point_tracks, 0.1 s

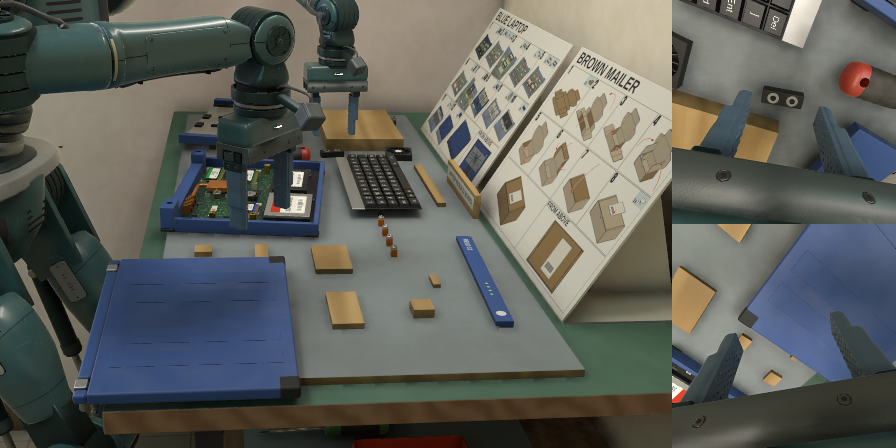R -91 -19 1066, -3 93 37, -52 30 -80, 78. L -4 -178 1623, -3 93 37, -97 5 -22, 56. Base. Camera 506, 3 -93 -37
0: (260.0, 111.3, 1.021)
1: (283.1, 196.0, 1.105)
2: (235.5, 219.4, 1.027)
10: (334.9, 63.0, 1.578)
11: (312.9, 128.0, 1.614)
12: (352.7, 126.7, 1.631)
base: (0.000, 0.000, 0.000)

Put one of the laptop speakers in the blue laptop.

10: (333.5, 72.0, 1.590)
11: (311.8, 136.5, 1.625)
12: (351.1, 134.9, 1.644)
